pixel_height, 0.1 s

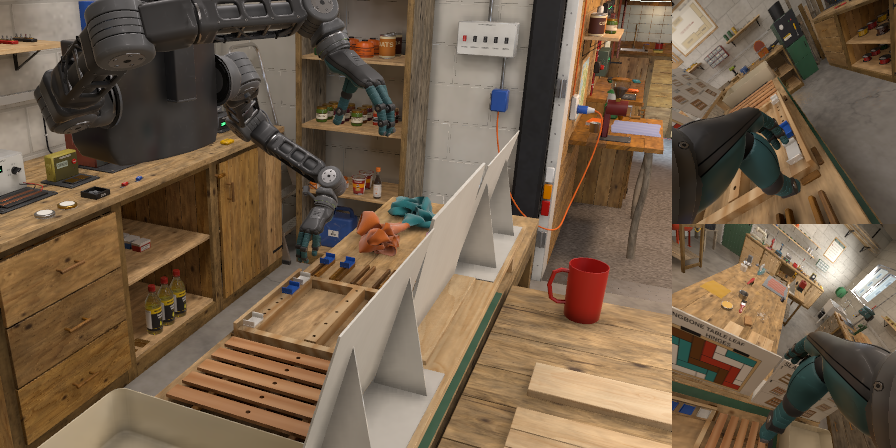R 56 276 1266, 0 100 0, 81 0 -58, 96, tips 15 -12 123, 21 106 124, 4 106 125, -13 107 122. L -64 761 1756, -4 99 -9, 39 10 91, 56, tips 15 -12 125, 24 -82 125, 6 -83 125, -10 -40 66. Base. Camera 866, 1 35 93, 100 -2 0

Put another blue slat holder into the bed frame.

R362123590 L316247106501500500501t500500500i500500500m500500500r500500500 B500500500
